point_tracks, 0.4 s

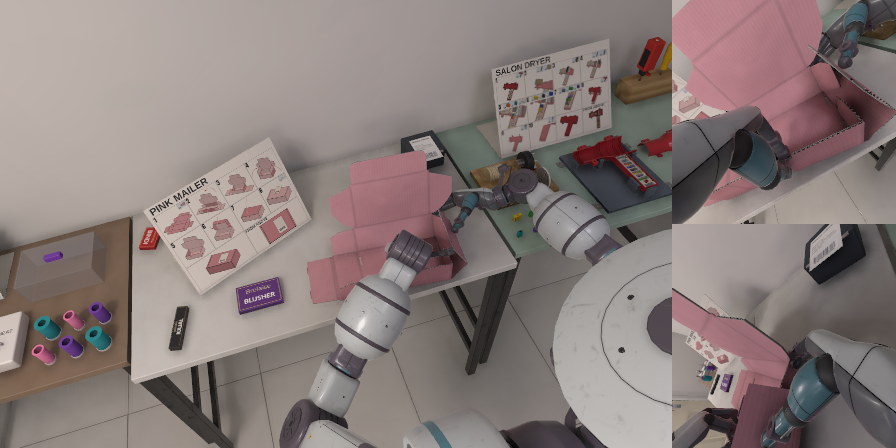R 311 -7 1394, -74 65 -18, -44 -26 86, 114, tips 21 -9 153, 30 125 155, 6 125 154. L 186 147 1310, 13 73 67, 25 63 -73, 0, tips 21 -47 153, 30 -63 155, 6 -66 153. Base. Camera 2029, -11 -63 -77
0: (468.3, 194.5, 1.415)
1: (455.4, 226.6, 1.336)
2: (426.7, 215.1, 1.452)
3: (0.021, -0.009, 0.153)
4: (0.030, 0.125, 0.155)
5: (0.006, 0.125, 0.154)
10: (400.5, 245.8, 1.230)
11: (403.2, 278.5, 1.303)
12: (400.7, 273.3, 1.318)
13: (0.021, -0.047, 0.153)
14: (0.030, -0.063, 0.155)
15: (0.006, -0.066, 0.153)
base: (0.000, 0.000, 0.000)

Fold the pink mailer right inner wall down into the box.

0: (473.9, 208.1, 1.374)
1: (447.3, 236.2, 1.312)
2: (428.5, 218.8, 1.433)
4: (0.029, 0.125, 0.154)
10: (400.9, 248.6, 1.238)
11: (403.5, 281.1, 1.311)
12: (400.9, 276.0, 1.326)
13: (0.026, -0.078, 0.139)
14: (0.028, -0.041, 0.145)
15: (0.006, -0.059, 0.150)
